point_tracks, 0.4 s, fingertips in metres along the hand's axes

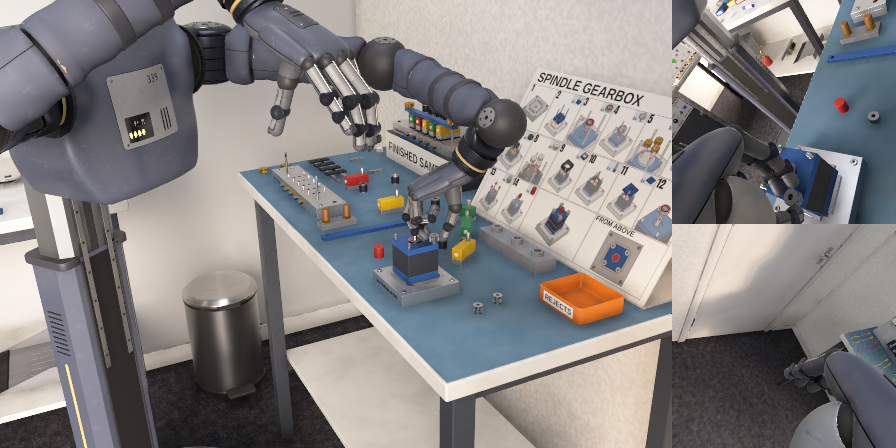R -15 -100 748, 5 92 38, 87 14 -47, 96, tips 15 -12 123, 21 106 124, 4 106 125, -13 107 122, -28 104 102. L 164 14 1168, 5 92 39, 93 10 -34, 15, tips 15 -32 124, 24 -62 125, 7 -62 125, -10 -40 66, -21 -39 60. Base. Camera 575, -5 -92 -38
0: (313.7, 12.5, 0.702)
1: (275.8, 124.8, 0.775)
2: (369.5, 133.7, 0.720)
3 thumb: (0.015, -0.012, 0.123)
4 index: (0.021, 0.106, 0.124)
5 middle: (0.004, 0.106, 0.125)
6 ring: (-0.013, 0.107, 0.122)
7 little: (-0.028, 0.104, 0.102)
10: (433.8, 162.6, 1.122)
11: (443.7, 232.4, 1.162)
12: (423.0, 230.3, 1.174)
13 thumb: (0.015, -0.032, 0.124)
14 index: (0.024, -0.062, 0.125)
15 middle: (0.007, -0.062, 0.125)
16 ring: (-0.010, -0.040, 0.066)
17 little: (-0.021, -0.039, 0.060)
base: (0.000, 0.000, 0.000)

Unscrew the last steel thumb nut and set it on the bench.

0: (313.7, 12.4, 0.702)
1: (275.8, 124.8, 0.775)
2: (369.5, 133.6, 0.720)
10: (433.4, 162.5, 1.123)
11: (442.0, 231.2, 1.167)
12: (424.4, 231.2, 1.171)
13 thumb: (0.015, -0.033, 0.124)
14 index: (0.024, -0.057, 0.125)
15 middle: (0.007, -0.058, 0.125)
